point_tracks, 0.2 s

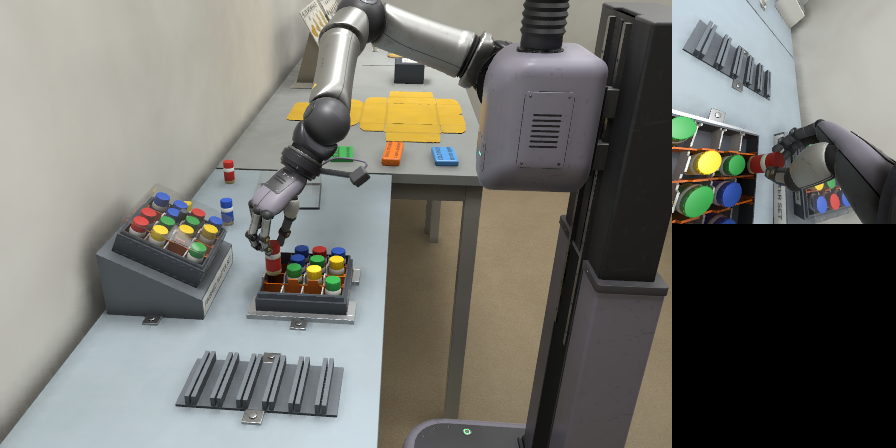R -96 29 944, -12 83 54, -72 30 -62, 16, tips 12 25 105, 20 54 105, 5 54 106, -9 36 47. Base. Camera 533, 0 -90 -43
0: (277.7, 173.5, 0.879)
1: (281.5, 238.5, 0.955)
2: (263.0, 246.2, 0.933)
3: (0.012, 0.025, 0.105)
4: (0.020, 0.054, 0.105)
5: (0.005, 0.054, 0.106)
6: (-0.009, 0.036, 0.047)
base: (0.000, 0.000, 0.000)

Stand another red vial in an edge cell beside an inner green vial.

0: (278.6, 179.4, 0.888)
1: (279.3, 246.2, 0.958)
2: (268.6, 250.6, 0.944)
3: (0.013, 0.040, 0.101)
4: (0.019, 0.046, 0.103)
5: (0.005, 0.046, 0.103)
